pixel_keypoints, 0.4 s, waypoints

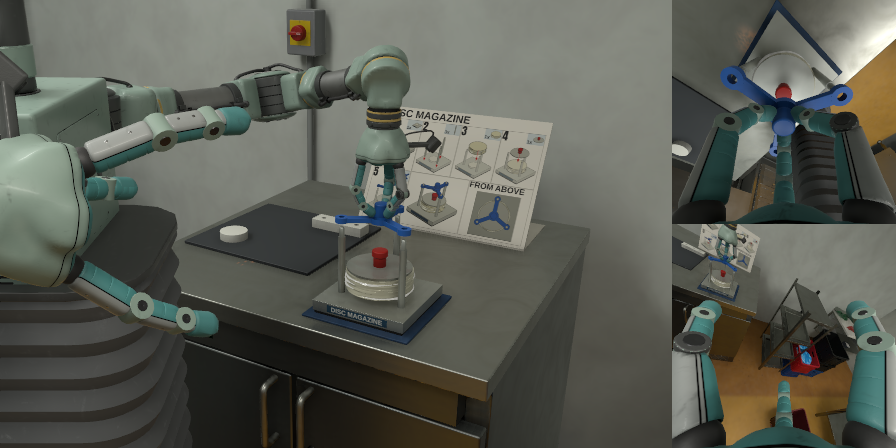R -112 -9 503, 67 0 74, 72 24 -65, 142, tips 0 -82 147, 71 41 147, -71 41 147. L 80 -27 1244, -1 94 35, 64 27 -72, 19, tips 0 17 145, 15 -9 145, -15 -8 145. Base. Camera 1496, 1 -94 -34

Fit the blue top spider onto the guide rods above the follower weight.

R176476500286446500416522500 L546380502548480506539475497t500477486i469518476m530515478 B500500500
